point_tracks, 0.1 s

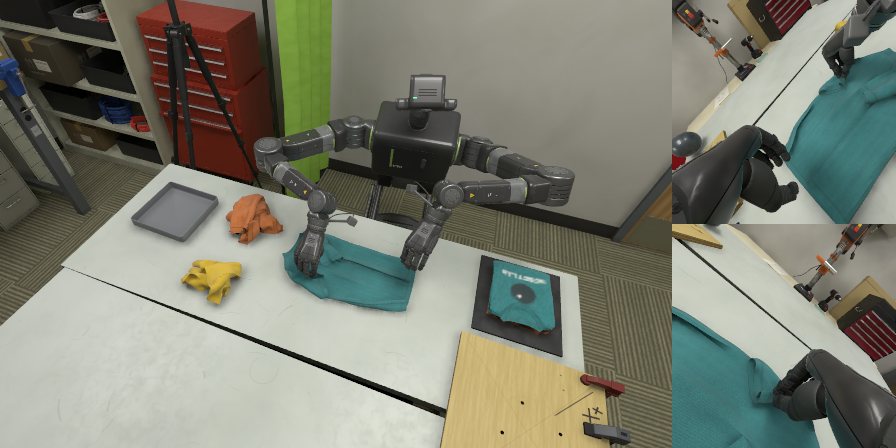R -71 150 1205, -7 77 64, -31 59 -74, 0, tips 16 39 125, 22 50 126, 5 49 125, -12 47 122, -28 49 109. L 225 101 1152, -2 68 73, 64 -55 54, 30, tips 15 -24 124, 21 -69 125, 4 -69 125, -13 -70 122, -28 -72 109. Base. Camera 1026, 2 -68 -73
0: (313.2, 243.1, 1.129)
1: (313.2, 269.1, 1.213)
2: (310.9, 273.5, 1.198)
3: (0.016, 0.039, 0.125)
4: (0.022, 0.050, 0.126)
5: (0.005, 0.049, 0.125)
6: (-0.012, 0.047, 0.122)
7: (-0.028, 0.049, 0.109)
10: (417.6, 229.9, 1.064)
11: (414.9, 251.9, 1.165)
12: (405.9, 262.0, 1.138)
13: (0.015, -0.024, 0.124)
14: (0.021, -0.069, 0.125)
15: (0.004, -0.069, 0.125)
16: (-0.013, -0.070, 0.122)
17: (-0.028, -0.072, 0.109)
base: (0.000, 0.000, 0.000)

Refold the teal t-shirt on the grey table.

0: (314.3, 237.4, 1.128)
1: (313.8, 264.6, 1.210)
2: (311.2, 268.8, 1.195)
3: (0.019, 0.073, 0.108)
4: (0.019, 0.031, 0.117)
5: (0.005, 0.041, 0.121)
6: (-0.012, 0.048, 0.122)
10: (417.5, 230.1, 1.064)
11: (414.9, 252.0, 1.165)
12: (405.9, 262.2, 1.138)
13: (0.015, -0.024, 0.125)
14: (0.021, -0.069, 0.126)
17: (-0.027, -0.072, 0.109)
